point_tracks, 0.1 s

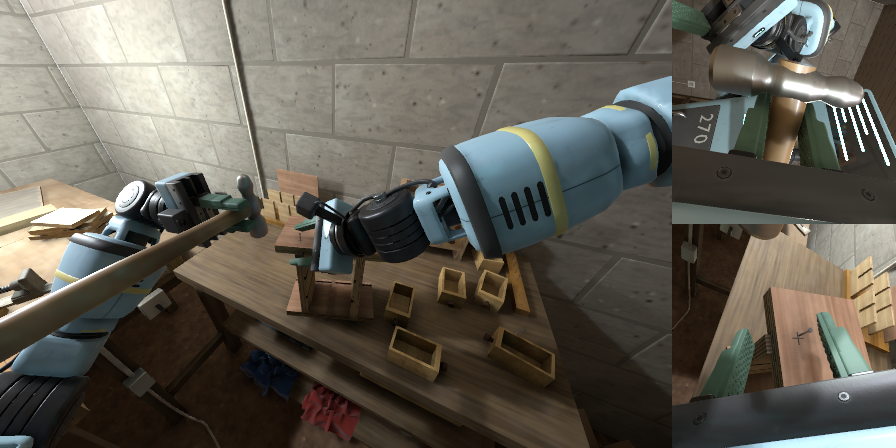R -69 39 429, -68 18 71, 8 -95 31, 57. L -138 -12 326, 93 10 -36, -11 -85 -51, 25. Base. Head -4 35. Camera 1330, 0 -82 -57
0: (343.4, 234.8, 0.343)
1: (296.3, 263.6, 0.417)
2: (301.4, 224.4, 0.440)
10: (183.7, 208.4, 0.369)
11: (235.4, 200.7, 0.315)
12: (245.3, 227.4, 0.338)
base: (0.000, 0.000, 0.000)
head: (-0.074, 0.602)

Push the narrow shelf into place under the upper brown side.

0: (343.4, 235.4, 0.345)
1: (296.5, 264.0, 0.419)
2: (301.5, 224.9, 0.442)
10: (183.5, 208.1, 0.368)
11: (238.2, 208.0, 0.321)
12: (242.6, 220.0, 0.331)
head: (-0.071, 0.602)
